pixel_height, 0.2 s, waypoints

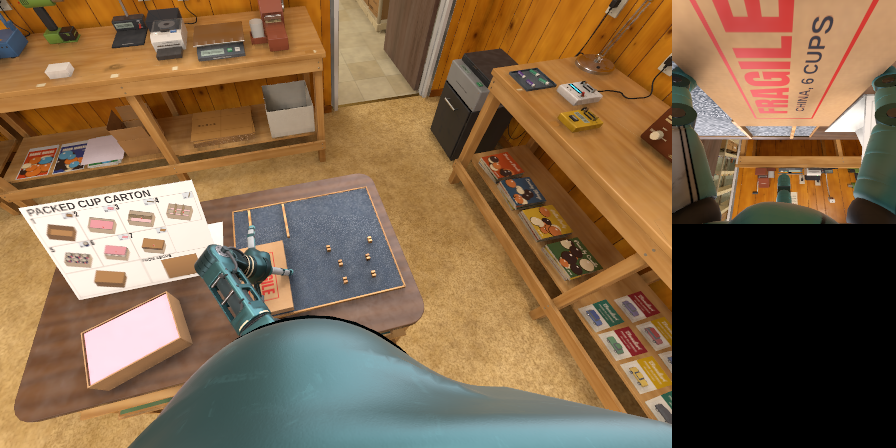R -231 806 394, -12 85 52, -94 -26 20, 148, tips 0 -97 146, 85 49 146, -90 52 140. Base. Camera 861, 0 83 55, 100 0 0

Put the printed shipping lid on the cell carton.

R256260085499501501500t500505502i492495505m500500500 B501500500
